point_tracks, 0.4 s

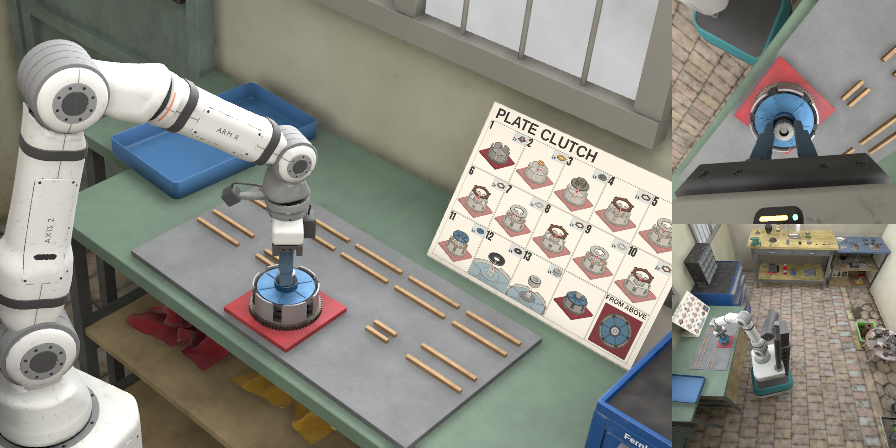R -82 77 1726, -5 81 58, -6 -58 81, 28. Base. Camera 1176, 5 -81 -59
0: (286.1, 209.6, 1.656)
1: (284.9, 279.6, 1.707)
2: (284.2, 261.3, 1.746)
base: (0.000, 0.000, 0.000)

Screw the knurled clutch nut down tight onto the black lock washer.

0: (285.9, 209.9, 1.656)
1: (279.3, 272.8, 1.721)
2: (289.0, 268.2, 1.732)
